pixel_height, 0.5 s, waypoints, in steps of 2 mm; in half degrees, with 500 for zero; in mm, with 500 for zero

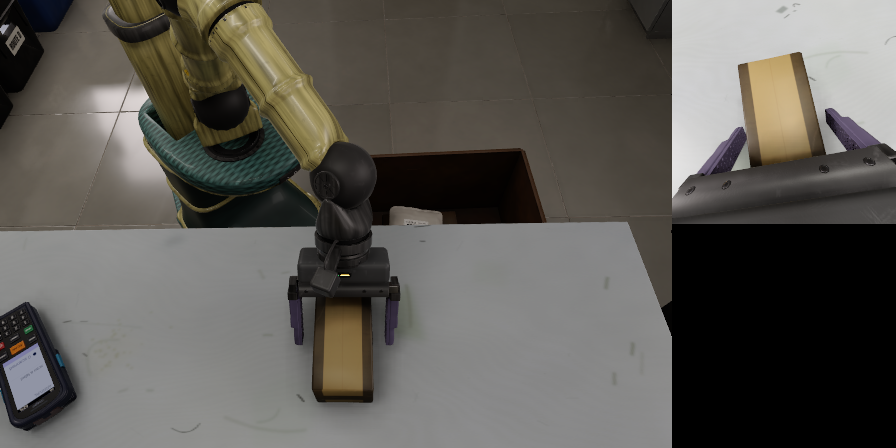R -24 596 206, -4 84 -54, -100 -4 1, 110. Camera 1395, -5 84 54, 100 6 0

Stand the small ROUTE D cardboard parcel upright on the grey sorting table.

R342296435500501500500
